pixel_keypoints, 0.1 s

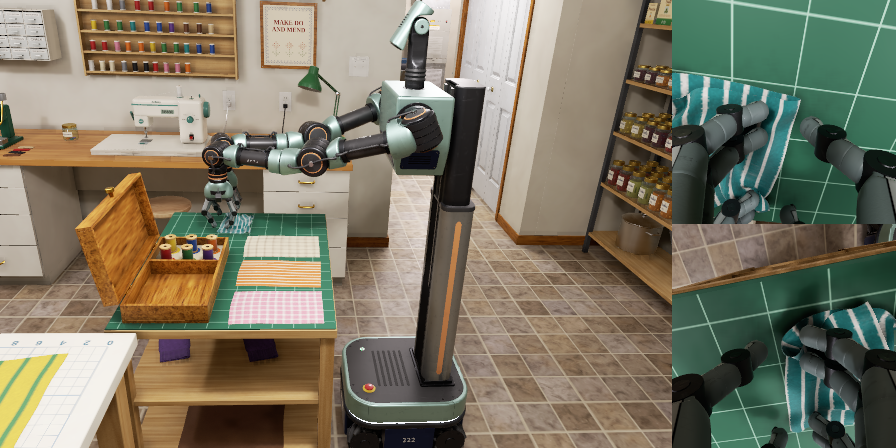R -381 -44 1824, -3 93 38, 100 6 -6, 24, tips 0 -21 145, 12 20 146, -12 20 146. L -378 -4 1732, -3 91 41, -99 3 -14, 24, tips 0 21 146, 12 -20 147, -12 -20 147. Base. Camera 1582, 3 -92 -40

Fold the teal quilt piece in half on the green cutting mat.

R388432501381481501397482501t500500500i500500500m500500500 L383448502378499502391499502t500500500i500500500m500500500
